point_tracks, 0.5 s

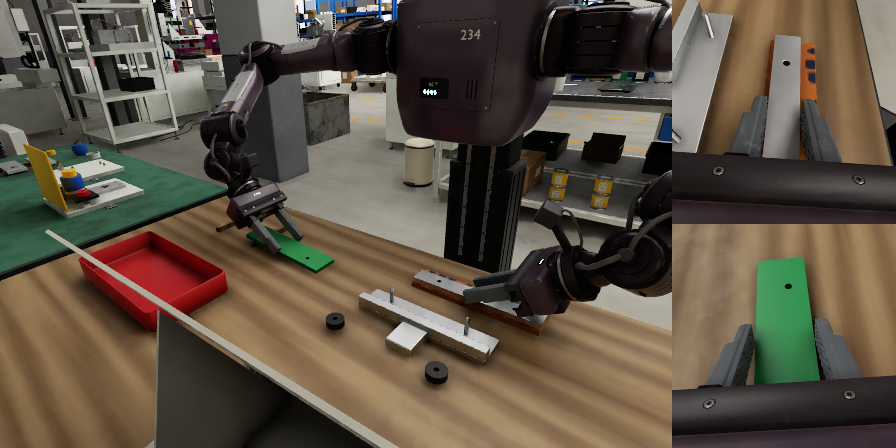R -98 32 783, 64 73 -23, -65 36 -67, 50. L 215 99 605, -61 26 74, 65 -36 67, 27. Base. Camera 1240, -5 -90 -43
0: (249.0, 195.8, 0.811)
1: (297.9, 232.8, 0.807)
2: (271.7, 246.6, 0.760)
10: (558.8, 275.5, 0.515)
11: (483.4, 281.3, 0.620)
12: (470.4, 296.1, 0.589)
base: (0.000, 0.000, 0.000)

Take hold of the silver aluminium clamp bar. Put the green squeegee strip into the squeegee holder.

0: (247.5, 184.7, 0.800)
1: (294.2, 223.7, 0.790)
2: (273.5, 234.0, 0.754)
10: (562.5, 261.8, 0.500)
11: (482.4, 272.5, 0.600)
12: (473.4, 282.4, 0.578)
